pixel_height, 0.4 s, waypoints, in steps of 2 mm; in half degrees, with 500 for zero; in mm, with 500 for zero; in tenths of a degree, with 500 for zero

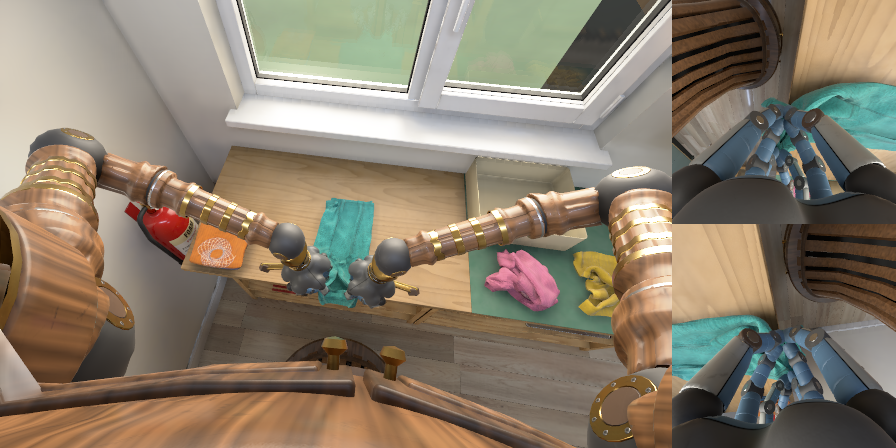R 68 875 238, -19 98 0, -86 -17 -48, 0, tips 0 -9 179, 11 -2 180, -1 11 180, -16 0 177. L -56 876 259, 19 98 -6, -66 17 73, 0, tips 0 8 181, 10 0 183, -4 -12 180, -12 -2 176. Base. Camera 1790, 0 88 47, 100 0 0

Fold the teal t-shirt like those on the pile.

R358293454501497498499t500526482i462501470m501460469r533499476 L315286454501502502499t500471479i455500466m504540469r530502477 B500500500
